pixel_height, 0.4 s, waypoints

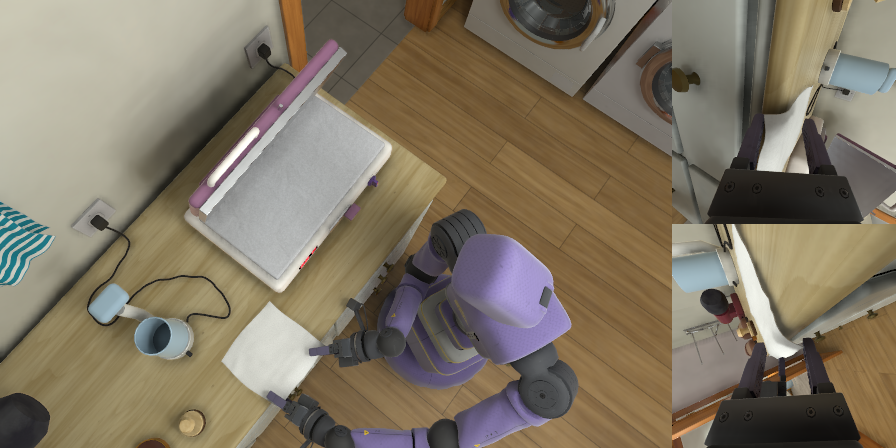R -51 1207 27, -90 43 -10, 43 90 5, 40. L -144 1207 -76, -79 42 45, -37 -91 20, 42. Camera 1214, -1 96 27, 100 1 0

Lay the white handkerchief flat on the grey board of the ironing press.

R318351017500500500460 L276398016500500500458
